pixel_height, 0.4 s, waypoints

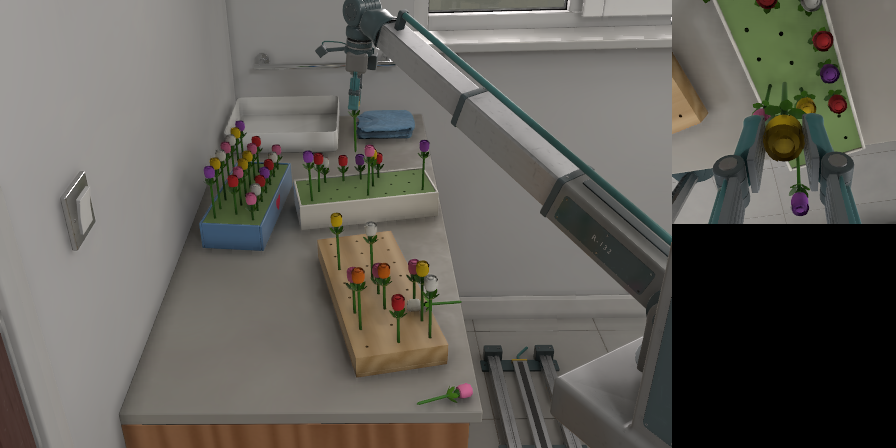R 26 665 1795, -10 100 1, 17 0 99, 25. Base. Camera 983, -2 49 87, 100 3 0

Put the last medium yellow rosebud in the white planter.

R355134222501500501497
